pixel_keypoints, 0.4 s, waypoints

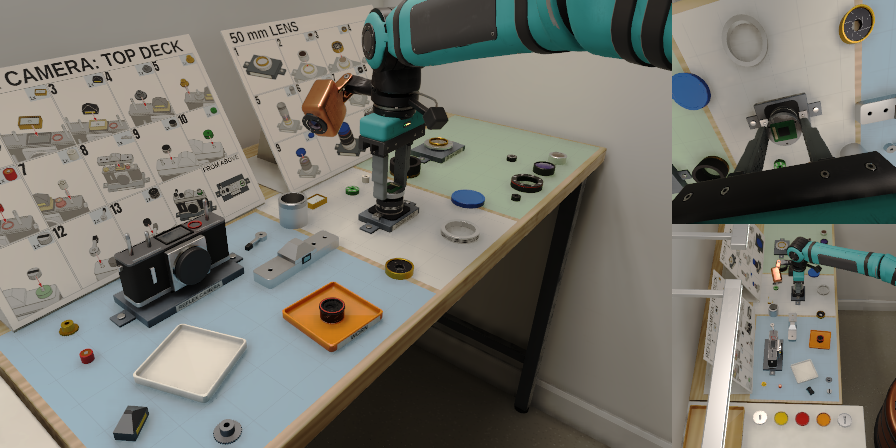R 86 -61 841, 0 87 49, -65 38 -66, 45. Camera 419, -1 -87 -49

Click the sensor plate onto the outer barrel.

R557338504562439500543455507
